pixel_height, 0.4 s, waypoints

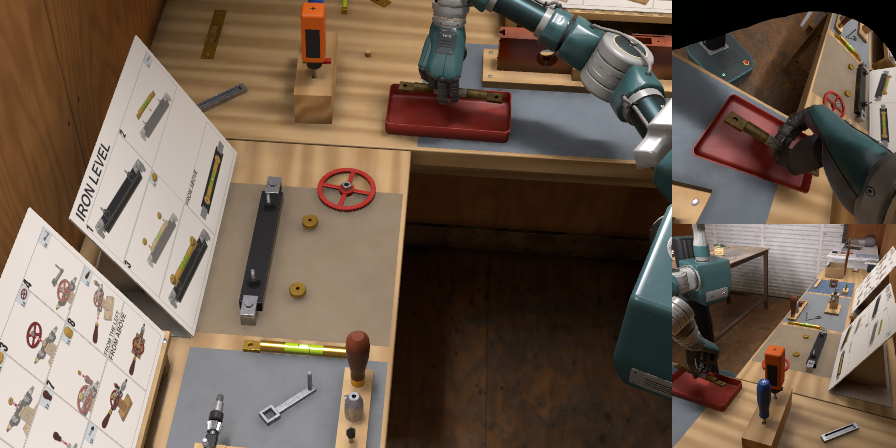R 191 1354 1574, 5 97 24, -22 24 -94, 11, tips 15 33 124, 24 59 125, 6 60 126, -10 42 56, -22 42 50. Base. Camera 1426, -1 74 68, 100 1 0

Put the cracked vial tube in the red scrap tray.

R447108026500500500489t501517494i497491498m499491496r500499501l501499500 B500500500
